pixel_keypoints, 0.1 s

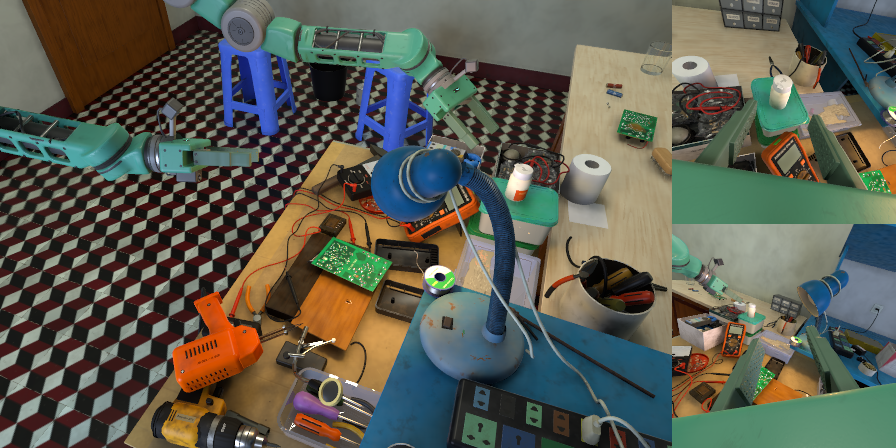R -142 -114 793, 100 4 -2, -3 24 -97, 55. L 318 -188 998, 62 78 -9, -71 51 -49, 68. Base. Camera 831, 0 -71 -70

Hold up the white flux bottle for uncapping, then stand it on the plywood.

R348393505421391511414397512 L627328501646408509669383510 B500500500
